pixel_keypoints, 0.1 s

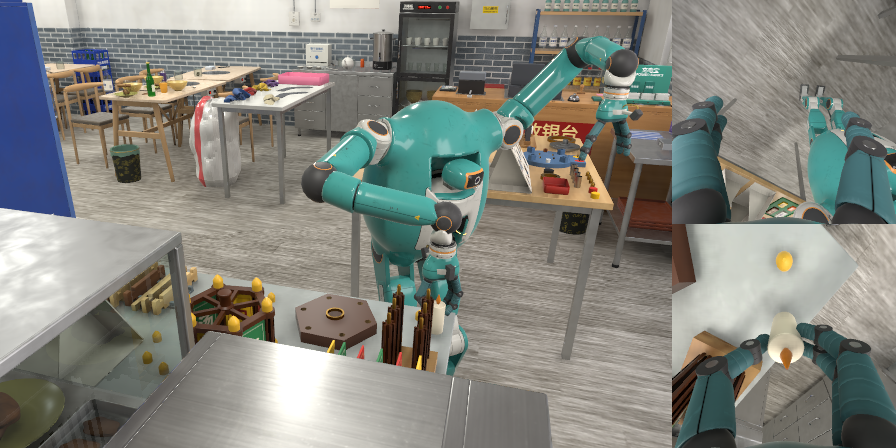R 240 202 1258, 0 92 39, 93 -15 35, 26, tips 0 -22 144, 12 21 146, -12 21 146. L 734 -196 1452, 0 92 39, -93 15 -35, 126, tips 0 75 145, 12 -74 147, -12 -74 147. Base. Camera 756, 0 -92 -39

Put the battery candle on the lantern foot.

R603551496594621498605616494t500532483i500475490m500475490 L774326500 B500500500
